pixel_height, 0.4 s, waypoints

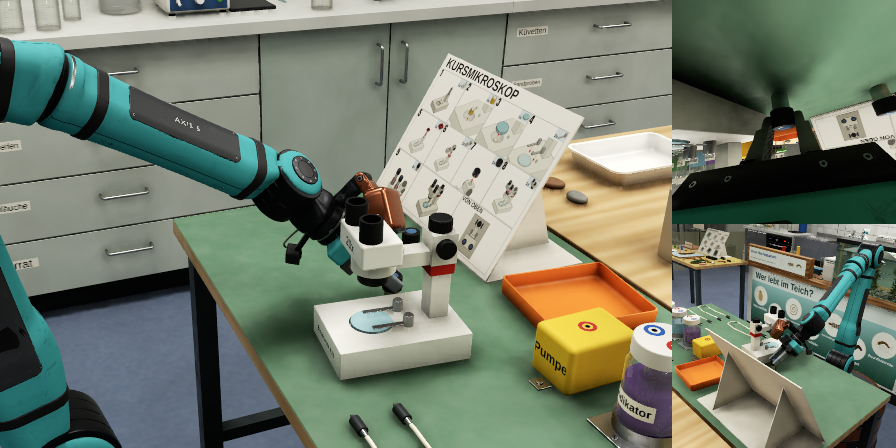R 96 643 1167, 73 69 2, -4 0 100, 29. Camera 685, 1 43 90, 100 -1 0

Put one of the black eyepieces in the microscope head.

R387245102500500500471
